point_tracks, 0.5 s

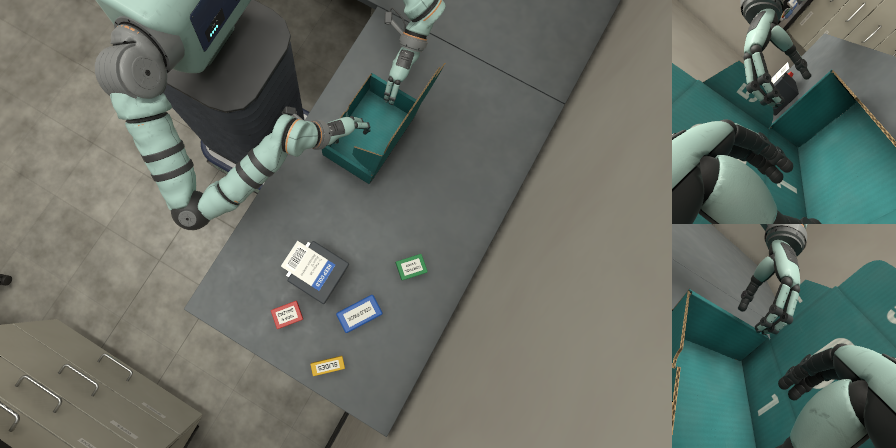R 34 -224 1013, 26 6 96, 91 -36 -22, 63, tips 13 2 105, 18 77 105, 4 77 105. L 144 -343 1043, -7 37 93, 32 -87 37, 44, tips 13 -12 104, 18 -68 105, 4 -68 106. Base. Camera 1888, 0 -16 -99
0: (336.3, 118.6, 0.898)
1: (333.8, 140.2, 1.022)
2: (364.0, 126.7, 1.004)
3: (0.013, 0.002, 0.105)
4: (0.018, 0.077, 0.105)
5: (0.004, 0.077, 0.105)
10: (401.4, 54.7, 0.932)
11: (394.4, 80.7, 1.055)
12: (387.6, 99.1, 1.032)
13: (0.013, -0.012, 0.104)
14: (0.018, -0.068, 0.105)
15: (0.004, -0.068, 0.106)
base: (0.000, 0.000, 0.000)

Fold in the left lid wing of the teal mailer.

0: (366.5, 107.1, 0.949)
1: (348.8, 132.5, 1.066)
2: (378.1, 121.7, 1.070)
3: (0.012, 0.002, 0.105)
10: (447.2, 13.3, 0.955)
11: (430.2, 54.9, 1.068)
12: (426.1, 65.7, 1.026)
13: (0.013, -0.011, 0.104)
14: (0.017, -0.068, 0.105)
